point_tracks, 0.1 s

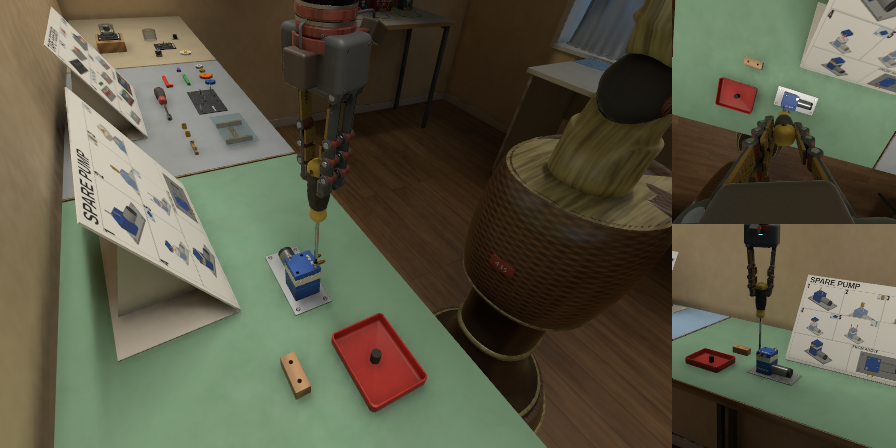R -23 -72 488, -7 74 67, -74 -48 46, 31. Camera 533, 6 -75 -66
0: (322.3, 82.8, 0.407)
1: (332.3, 178.6, 0.476)
2: (305.4, 163.1, 0.499)

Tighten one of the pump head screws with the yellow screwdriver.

0: (320.8, 84.3, 0.409)
1: (320.1, 176.1, 0.481)
2: (316.4, 167.5, 0.496)
